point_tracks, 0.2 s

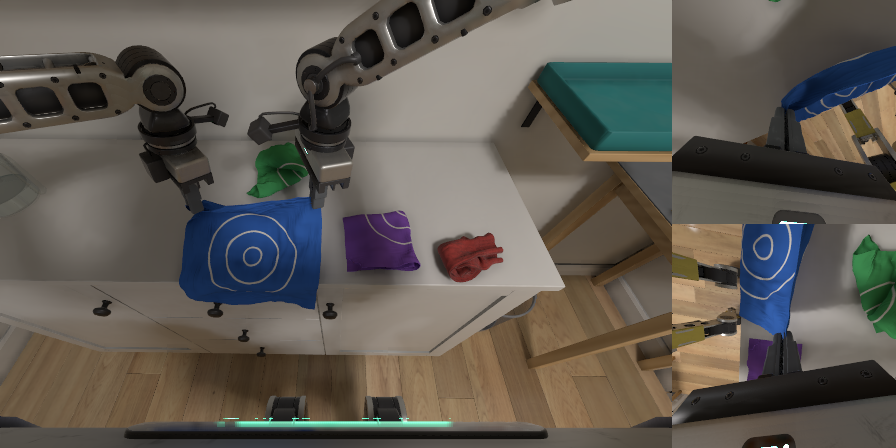R -33 -43 477, -13 62 77, -37 -75 54, 2. L -251 -35 490, -12 67 73, 70 58 -42, 2. Base. Head 0 54. Camera 1285, 0 -58 -81
0: (322.1, 138.8, 0.385)
1: (318.0, 202.8, 0.472)
2: (313.7, 193.9, 0.483)
10: (172.7, 143.1, 0.402)
11: (196.4, 206.6, 0.485)
12: (190.3, 199.7, 0.494)
base: (0.000, 0.000, 0.000)
head: (0.000, 0.948)

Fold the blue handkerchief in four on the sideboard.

0: (323.2, 132.1, 0.398)
1: (318.9, 195.2, 0.486)
2: (315.0, 187.4, 0.496)
10: (177.9, 137.0, 0.413)
11: (199.9, 199.6, 0.497)
12: (194.5, 193.6, 0.505)
